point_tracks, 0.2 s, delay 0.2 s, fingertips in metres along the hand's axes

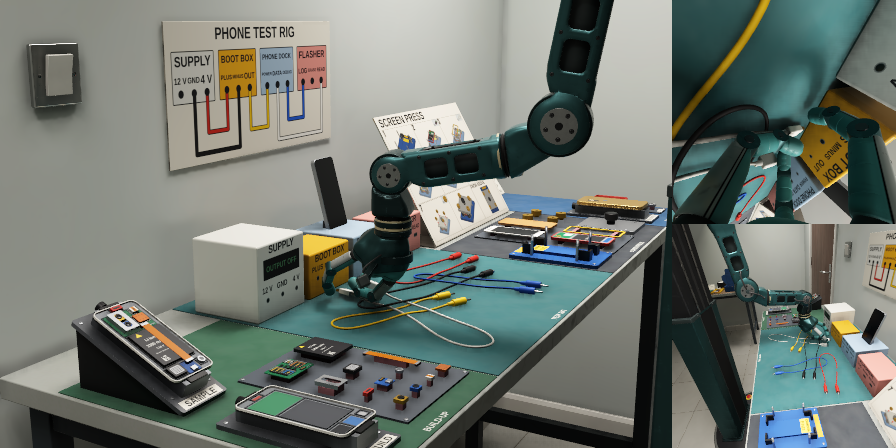R 30 119 1518, -41 63 66, -49 -76 43, 47, tips 0 14 131, 35 20 152, -35 20 152. Base. Camera 454, -1 -98 -22
0: (384.3, 249.4, 1.439)
1: (362.7, 308.5, 1.504)
2: (343.0, 277.2, 1.532)
3 thumb: (0.000, 0.014, 0.131)
4 index: (0.035, 0.020, 0.152)
5 middle: (-0.035, 0.020, 0.152)
base: (0.000, 0.000, 0.000)

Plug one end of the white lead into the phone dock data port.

0: (384.2, 249.6, 1.439)
1: (360.3, 304.8, 1.507)
2: (345.2, 281.0, 1.529)
4 index: (0.021, 0.012, 0.153)
5 middle: (-0.021, 0.012, 0.153)
